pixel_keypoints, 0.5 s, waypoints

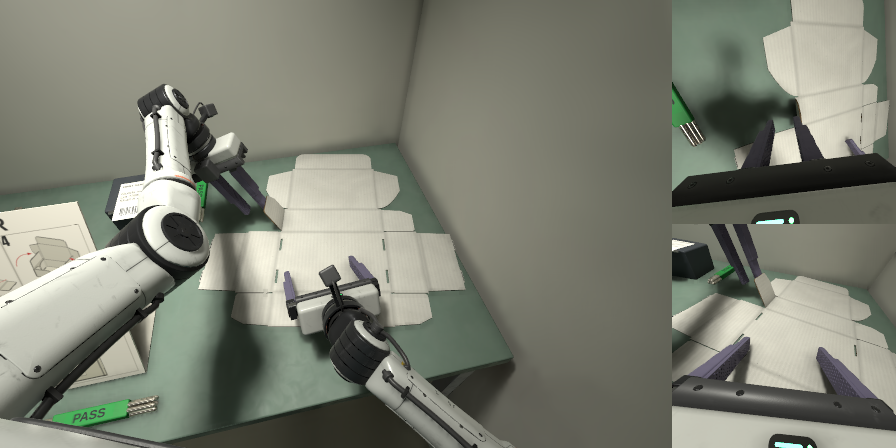R -30 95 656, -23 -26 94, 96 -21 18, 124. L -184 -43 724, 40 58 71, 92 -27 -30, 35. Base. Head 10 50. Camera 582, 0 -65 -76

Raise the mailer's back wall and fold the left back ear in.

R500618520453591521520567519 L371424523424465502404481515 B500500500 E500500
